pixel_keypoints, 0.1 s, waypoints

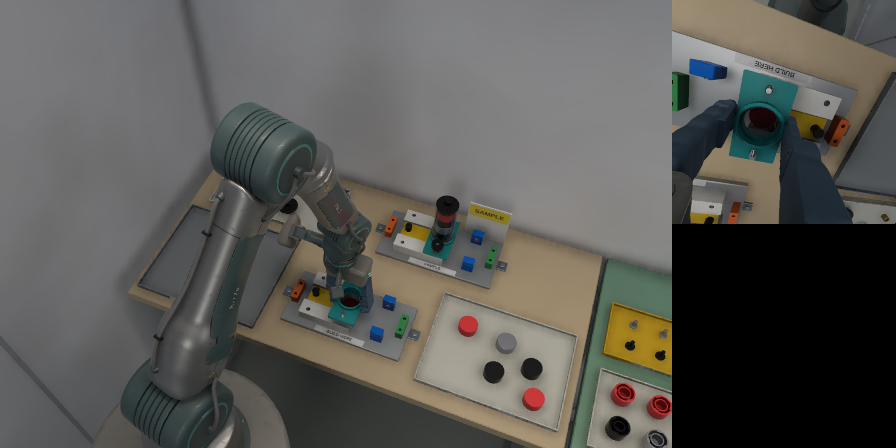R 3 149 1395, -5 59 81, -92 -34 19, 57. Base. Camera 1261, -2 -61 -79

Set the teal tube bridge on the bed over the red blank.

R505561505515614505486598504 B501501500
